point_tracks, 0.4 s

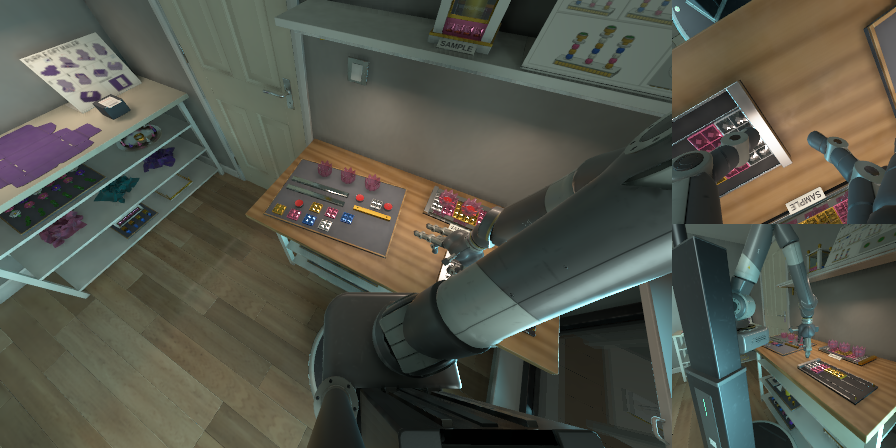R 383 126 796, -7 42 90, -49 -80 34, 57, tips 0 -41 175, 30 124 157, 0 39 178, -30 124 157. Camera 825, 0 -53 -85
0: (462.4, 247.4, 0.687)
1: (449.9, 267.9, 0.783)
2: (435.7, 249.3, 0.809)
3: (0.000, -0.041, 0.175)
4: (0.030, 0.124, 0.157)
5: (0.000, 0.039, 0.178)
6: (-0.030, 0.124, 0.157)

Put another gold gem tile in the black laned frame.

0: (437.6, 233.9, 0.712)
1: (426.9, 256.5, 0.805)
2: (419.6, 236.6, 0.837)
